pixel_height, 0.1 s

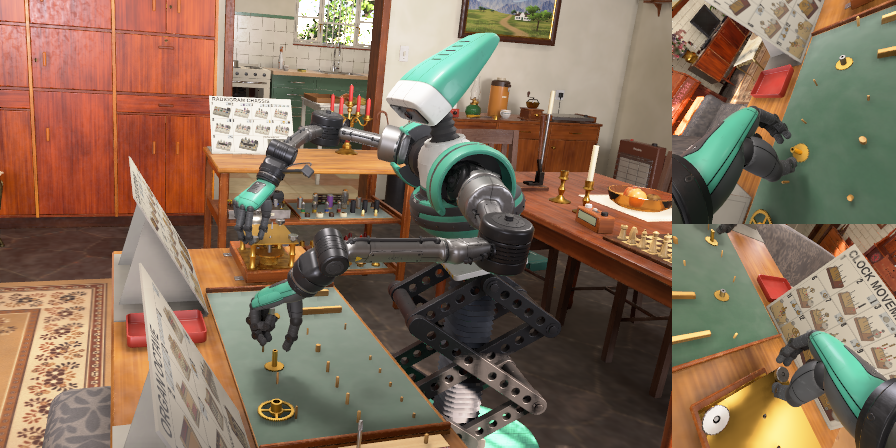R -163 482 1522, 0 100 1, -60 1 -80, 31, tips 13 23 124, 25 68 125, 9 71 125, -10 41 60, -22 41 54. L -68 532 1075, 0 100 0, 88 0 -47, 30, tips 15 -24 124, 24 -69 125, 6 -69 125, -10 -40 66, -22 -39 60. Base. Camera 595, 2 27 96, 100 -8 0

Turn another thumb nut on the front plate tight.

R253236114499458499499t502500500i500501500m498499500r500498503l501498504 L275339063500500500501t500500500i499500500m500501500r500500500l500500500 B500500500
